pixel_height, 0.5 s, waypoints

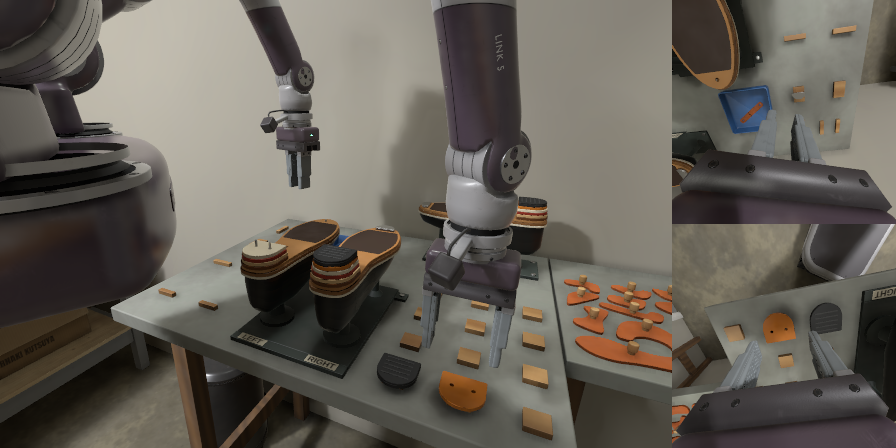R 150 279 365, -2 100 0, -90 -2 44, 67. L -86 170 805, 0 100 0, -72 0 70, 24. Base. Camera 359, 0 32 95, 100 1 0

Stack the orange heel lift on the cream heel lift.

R462383021500500498500 L298181189500500500500
